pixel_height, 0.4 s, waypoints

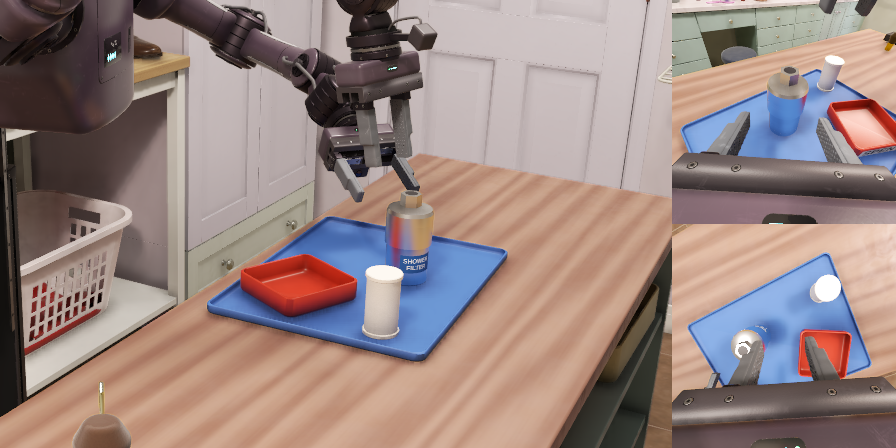R 86 386 1332, 18 98 -11, -70 4 -72, 48. L 94 483 1478, 39 39 -84, -91 0 -42, 78. Base. Camera 591, 2 34 94, 100 -5 0

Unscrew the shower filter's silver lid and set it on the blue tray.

R415161173516540518500 L385192103
